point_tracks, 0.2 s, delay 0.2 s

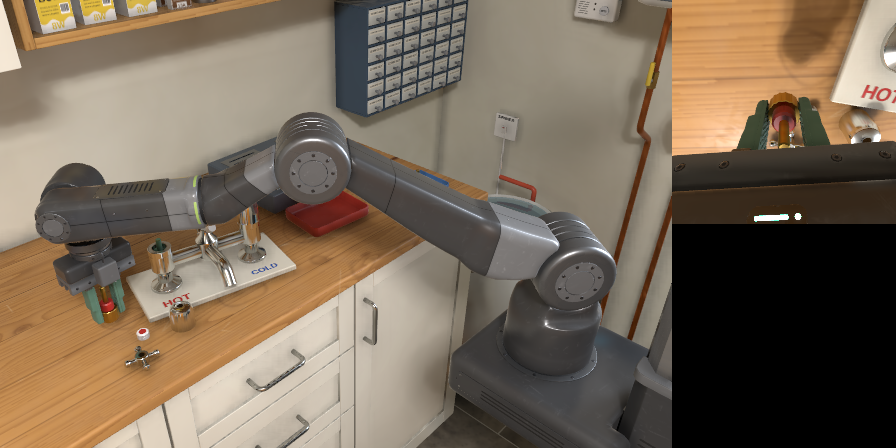R -385 145 1017, 2 85 52, 67 -40 62, 29. Camera 708, -2 -85 -52
0: (90.5, 249.9, 0.954)
1: (93.8, 316.0, 1.001)
2: (120.2, 301.7, 1.032)

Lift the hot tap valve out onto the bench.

0: (85.7, 274.2, 0.954)
1: (96.4, 333.8, 1.012)
2: (108.5, 329.3, 1.021)
